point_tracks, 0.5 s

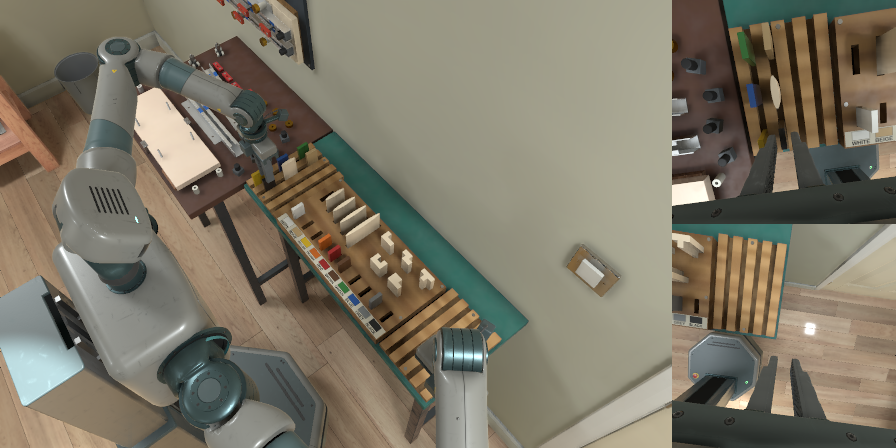R 205 333 998, 6 53 84, 59 66 -46, 21. L -198 -143 1464, 6 53 84, 59 66 -46, 23. Base. Camera 1200, -6 -53 -84
0: (447.6, 376.4, 0.897)
1: (433.0, 385.1, 1.007)
2: (447.4, 402.1, 0.989)
10: (257.8, 145.5, 1.363)
11: (269.7, 177.8, 1.454)
12: (261.8, 168.6, 1.474)
base: (0.000, 0.000, 0.000)

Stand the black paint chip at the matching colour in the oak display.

0: (447.7, 376.3, 0.897)
1: (433.1, 385.0, 1.007)
2: (447.4, 402.0, 0.989)
10: (259.7, 153.0, 1.392)
11: (271.4, 184.2, 1.483)
12: (263.6, 175.1, 1.503)
